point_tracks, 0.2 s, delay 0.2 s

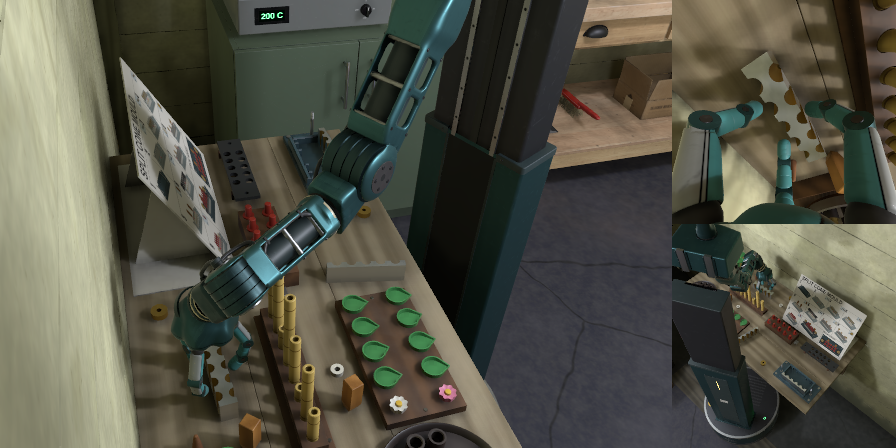R -200 229 1086, -5 77 64, 77 44 -46, 58, tips 0 -37 152, 32 18 152, -33 19 152. Base. Camera 1741, 6 -77 -64
0: (203.9, 315.6, 1.009)
1: (192.5, 354.1, 1.104)
2: (226.1, 380.6, 1.067)
3: (0.000, -0.037, 0.152)
4: (0.032, 0.018, 0.152)
5: (-0.033, 0.019, 0.152)
base: (0.000, 0.000, 0.000)

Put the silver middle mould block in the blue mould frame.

0: (203.2, 316.2, 1.009)
1: (192.3, 355.0, 1.103)
2: (225.1, 380.8, 1.068)
3: (0.000, -0.035, 0.152)
4: (0.030, 0.017, 0.152)
5: (-0.031, 0.018, 0.152)
